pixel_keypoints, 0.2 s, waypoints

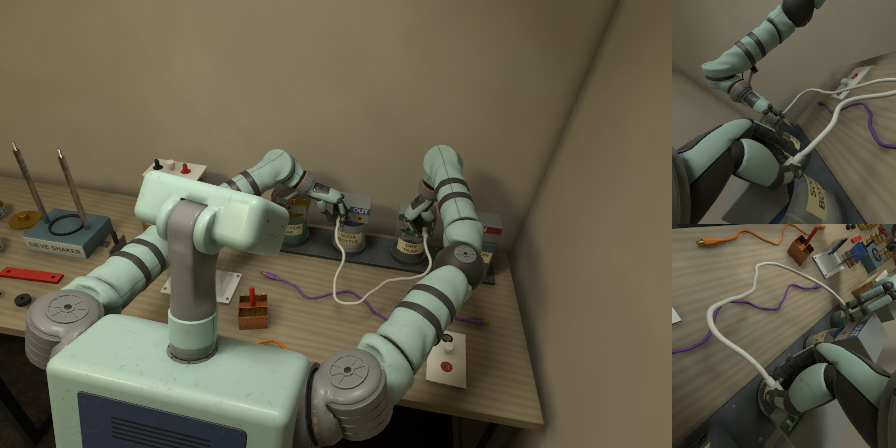R 223 22 1122, 40 69 60, -91 27 30, 8, tips 16 28 104, 24 47 106, 5 49 106. L 7 -10 1139, 30 75 59, -94 12 32, 8, tips 16 -29 105, 25 -48 106, 5 -51 107. Base. Camera 850, 7 -78 -62

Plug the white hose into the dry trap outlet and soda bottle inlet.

R572459505591508505582512503t501532484i491483492m499481490 L486436507498493505505491508t502468484i491517493m499520490 B500500500
